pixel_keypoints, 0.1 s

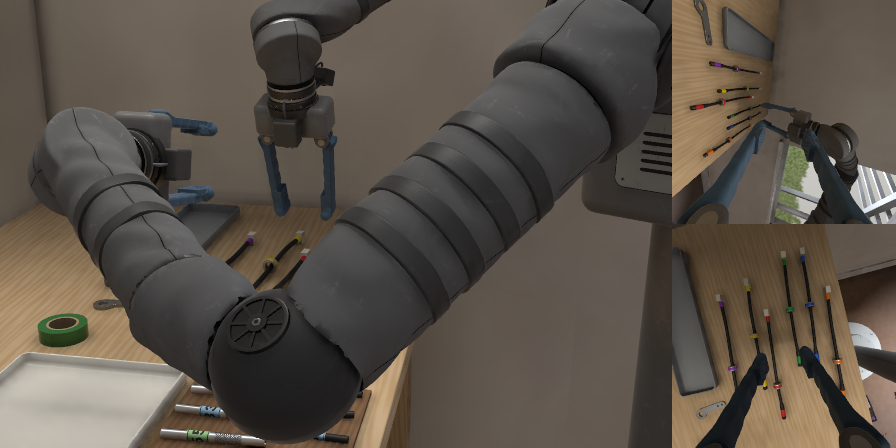R -44 -27 1295, 8 83 55, 96 8 -26, 50. L -159 -73 1063, 27 -7 96, 6 -99 -9, 58. Camera 1295, -1 -95 -32

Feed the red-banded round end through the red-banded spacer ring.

done
